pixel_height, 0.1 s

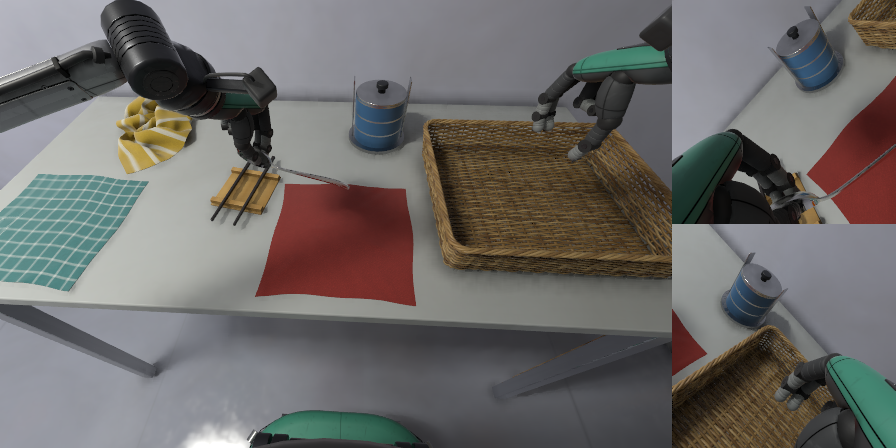R 309 249 348, 0 100 0, -21 0 98, 51, tips 15 14 124, 24 80 125, 6 80 126, -10 40 66, -22 39 60. L -129 310 384, -1 100 0, -31 0 -95, 0, tips 16 -40 123, 23 -53 125, 7 -53 124, -10 -43 56, -22 -42 51. Base. Head 3 46. Camera 490, 0 79 62, 100 1 0

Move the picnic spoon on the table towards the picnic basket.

R560135242500500500501t500500500r500500499l500500500 L260156177498499500500t501489496i499507497m499505498r500500501l500500500
